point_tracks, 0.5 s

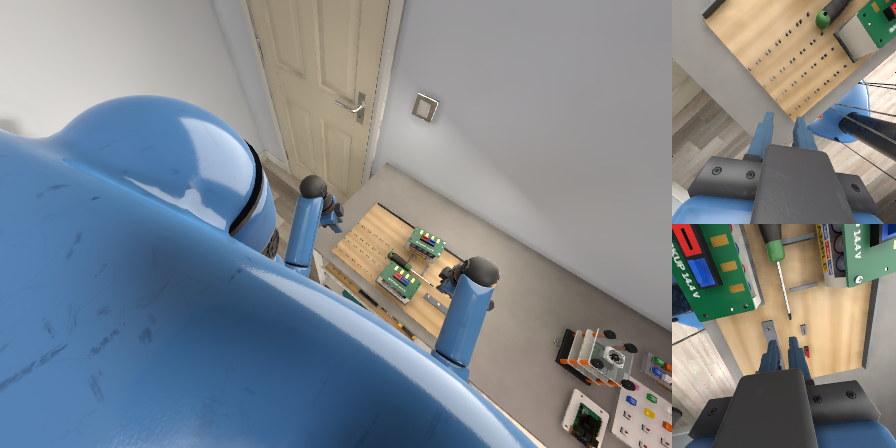R 361 210 756, 3 41 91, 67 -68 29, 16. L 8 4 817, 32 47 82, -5 88 -48, 30. Base. Camera 874, 0 -48 -88
0: (459.2, 278.6, 0.647)
1: (439.3, 289.4, 0.750)
2: (445.0, 281.3, 0.761)
10: (325.4, 206.8, 0.718)
11: (336.9, 230.3, 0.805)
12: (337.5, 218.2, 0.829)
base: (0.000, 0.000, 0.000)

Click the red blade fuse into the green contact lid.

0: (479.1, 285.8, 0.690)
1: (457.6, 297.4, 0.789)
2: (462.2, 289.6, 0.802)
10: (325.4, 206.7, 0.719)
11: (336.9, 230.3, 0.805)
12: (337.5, 218.2, 0.829)
